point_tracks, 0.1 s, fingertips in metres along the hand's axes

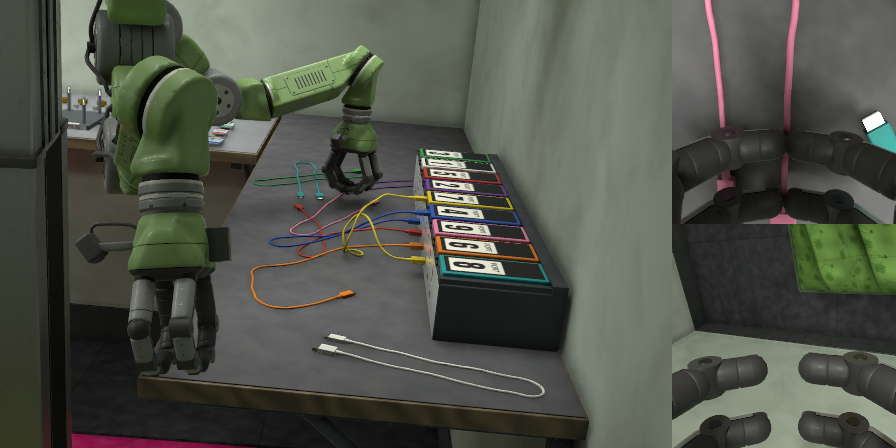R -145 139 800, 5 100 -8, 7 8 99, 15, tips 18 -16 130, 18 16 130, -18 15 130, -18 -16 130. L 29 -64 1795, -8 95 31, -87 -22 45, 0, tips 18 8 131, 18 -6 131, -18 -8 130, -18 8 130. Base. Camera 523, 8 -95 -31
0: (172.1, 244.6, 0.810)
1: (171.8, 377.4, 0.782)
2: (181.3, 373.7, 0.817)
3 thumb: (0.018, -0.016, 0.130)
4 index: (0.018, 0.016, 0.130)
5 middle: (-0.018, 0.015, 0.130)
6 ring: (-0.018, -0.016, 0.130)
10: (354.0, 134.5, 1.758)
11: (344.7, 190.7, 1.800)
12: (353.2, 192.7, 1.791)
13 thumb: (0.018, 0.008, 0.131)
14 index: (0.018, -0.006, 0.131)
15 middle: (-0.018, -0.008, 0.130)
16 ring: (-0.018, 0.008, 0.130)
base: (0.000, 0.000, 0.000)

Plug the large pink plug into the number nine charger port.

0: (171.9, 244.6, 0.810)
1: (171.7, 377.5, 0.782)
2: (181.2, 373.8, 0.817)
3 thumb: (0.018, -0.016, 0.131)
4 index: (0.018, 0.015, 0.131)
5 middle: (-0.018, 0.015, 0.131)
6 ring: (-0.018, -0.016, 0.131)
10: (353.6, 131.1, 1.747)
11: (344.2, 187.7, 1.789)
12: (352.7, 189.8, 1.779)
13 thumb: (0.018, 0.004, 0.129)
14 index: (0.018, 0.000, 0.128)
15 middle: (-0.018, -0.002, 0.128)
16 ring: (-0.018, 0.003, 0.128)
